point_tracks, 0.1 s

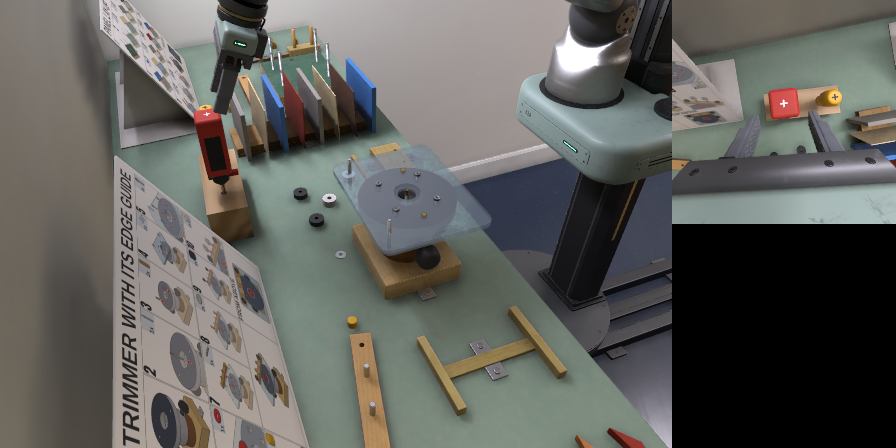R -180 -200 828, -34 76 55, -23 -64 74, 59. Base. Camera 641, -5 -75 -66
0: (237.6, 18.8, 0.762)
1: (220.7, 106.2, 0.799)
2: (217.1, 82.7, 0.857)
base: (0.000, 0.000, 0.000)

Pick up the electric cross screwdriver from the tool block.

0: (237.5, 18.8, 0.762)
1: (220.7, 106.4, 0.799)
2: (217.0, 82.5, 0.858)
